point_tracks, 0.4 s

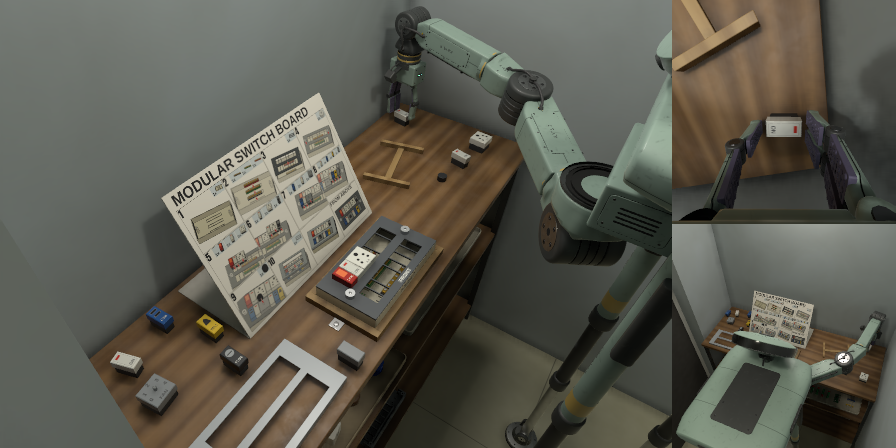R 192 -330 1397, -1 73 69, -70 -50 52, 55. Base. Camera 1566, 1 -73 -69
0: (406.5, 68.9, 1.315)
1: (411.9, 113.3, 1.378)
2: (391.8, 103.5, 1.417)
base: (0.000, 0.000, 0.000)

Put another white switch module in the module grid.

0: (406.5, 68.9, 1.315)
1: (408.8, 111.9, 1.384)
2: (394.7, 104.9, 1.411)
